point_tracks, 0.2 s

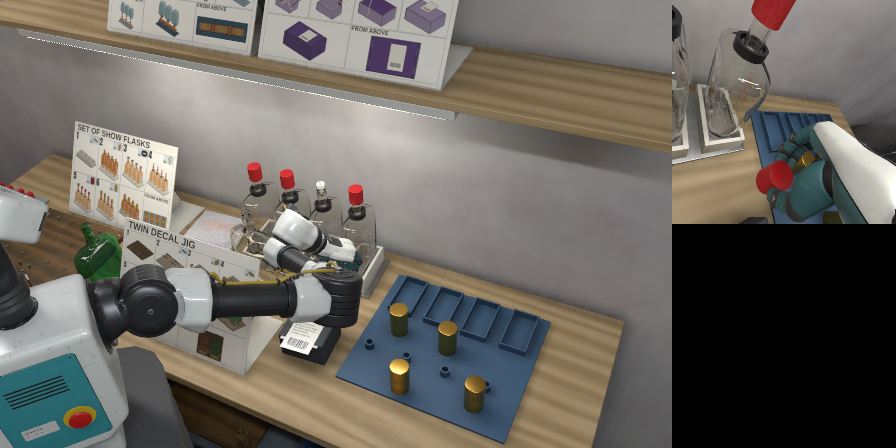R 12 120 1647, 8 76 64, 94 -27 21, 28, tips 15 24 124, 24 68 125, 7 67 126, -10 42 56, -22 42 51. Base. Camera 1328, -8 -76 -65
0: (336.2, 235.3, 1.570)
1: (330.7, 274.3, 1.642)
2: (348.9, 268.8, 1.652)
3: (0.015, 0.024, 0.124)
4: (0.024, 0.068, 0.125)
5: (0.007, 0.067, 0.126)
6: (-0.010, 0.042, 0.056)
7: (-0.022, 0.042, 0.051)
base: (0.000, 0.000, 0.000)

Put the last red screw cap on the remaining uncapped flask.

0: (332.7, 216.8, 1.577)
1: (331.0, 256.0, 1.649)
2: (342.3, 251.0, 1.660)
3: (0.016, 0.044, 0.118)
4: (0.022, 0.058, 0.122)
5: (0.006, 0.056, 0.122)
6: (-0.011, 0.042, 0.056)
7: (-0.021, 0.042, 0.051)
